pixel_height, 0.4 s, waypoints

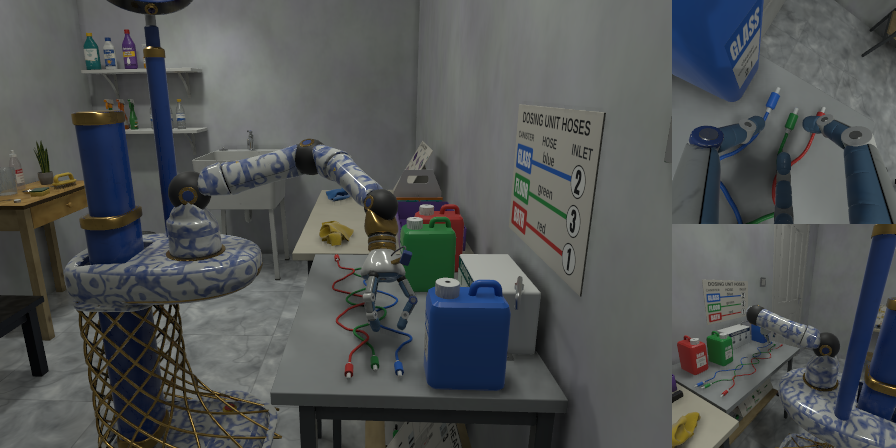R 89 452 864, -2 83 -56, -100 3 7, 50, tips 0 -33 147, 28 16 146, -29 16 146. Base. Camera 529, 0 27 96, 100 2 0

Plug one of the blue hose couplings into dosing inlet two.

R391331062498494503501t500500500i500500500m500500500 B500500500
